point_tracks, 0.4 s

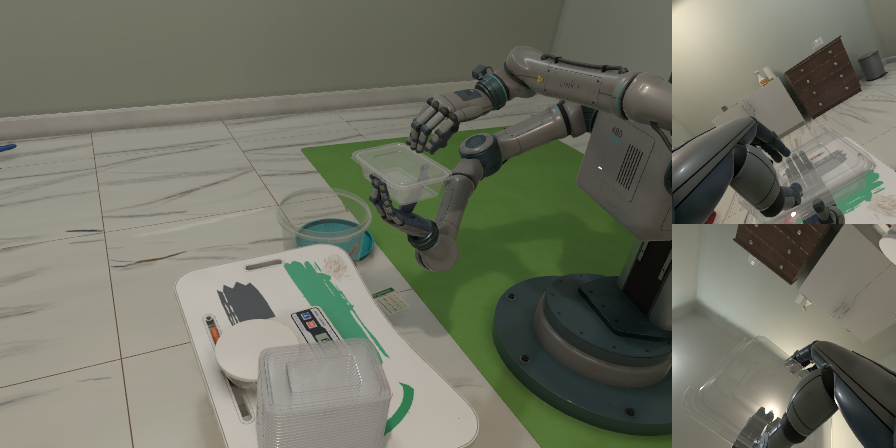R 121 -94 1033, 3 -88 -47, -89 19 -41, 93, tips 15 -11 122, 21 101 120, 4 100 123, -13 102 121, -29 103 97. L 162 -150 1006, -46 77 43, 79 14 60, 38, tips 15 -20 122, 21 -72 123, 4 -73 123, -12 -74 120, -27 -75 108. Camera 1002, 6 -85 -52
0: (392.9, 229.0, 1.089)
1: (422.4, 169.6, 1.056)
2: (372.6, 178.7, 1.009)
3: (0.015, -0.011, 0.122)
4: (0.021, 0.101, 0.120)
5: (0.004, 0.100, 0.123)
6: (-0.013, 0.102, 0.121)
7: (-0.029, 0.103, 0.097)
10: (458.3, 85.8, 0.954)
11: (432.8, 146.1, 1.024)
12: (411.1, 139.1, 0.989)
13: (0.015, -0.020, 0.122)
14: (0.021, -0.072, 0.123)
15: (0.004, -0.073, 0.123)
16: (-0.012, -0.074, 0.120)
17: (-0.027, -0.075, 0.108)

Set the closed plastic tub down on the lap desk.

0: (393.0, 229.0, 1.089)
1: (419.9, 170.1, 1.054)
2: (375.5, 178.2, 1.012)
3: (0.015, 0.014, 0.125)
4: (0.021, 0.091, 0.123)
5: (0.004, 0.093, 0.124)
10: (492.4, 97.9, 0.999)
11: (450.5, 151.9, 1.028)
12: (438.1, 134.2, 0.991)
13: (0.015, -0.022, 0.122)
14: (0.021, -0.074, 0.123)
15: (0.003, -0.073, 0.123)
16: (-0.013, -0.074, 0.119)
